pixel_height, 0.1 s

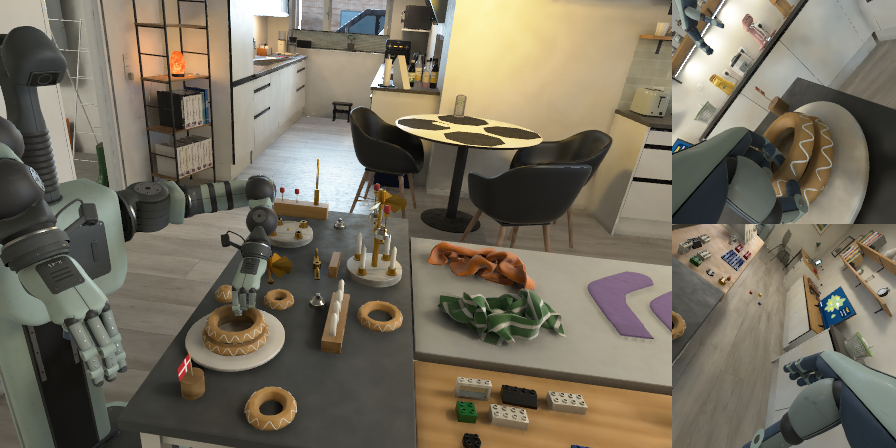R -265 371 426, 0 100 0, 83 0 -56, 81, tips 13 -10 103, 18 89 104, 3 90 105, -11 90 102. L -163 580 802, -2 99 -13, 11 13 99, 9, tips 14 -23 91, 15 -53 93, 5 -37 53, -9 -37 47. Base. Camera 616, 3 41 91, 100 -6 0

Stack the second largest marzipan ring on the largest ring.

R091347245500500500500 L242313030498500500491t500493497i502511495m500500500r500500500
